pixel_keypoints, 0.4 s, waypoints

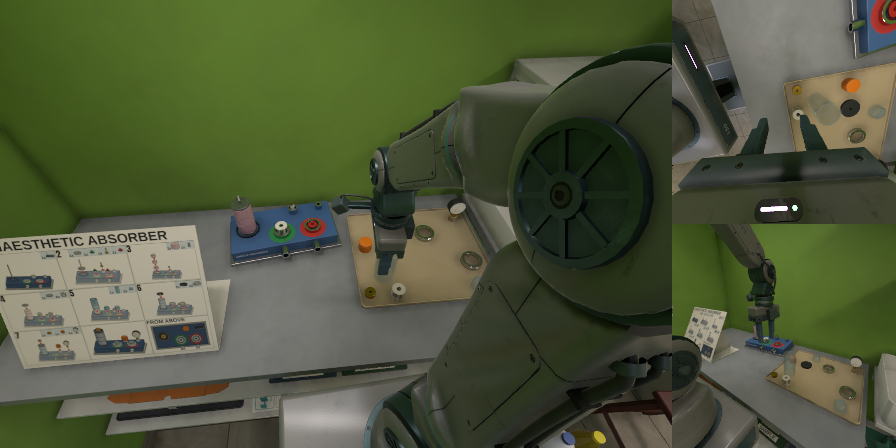R 93 70 629, 0 68 73, -1 -73 68, 45. Base. Camera 722, 0 -68 -73

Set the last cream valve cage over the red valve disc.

R575509630560578619569546606 B500500500
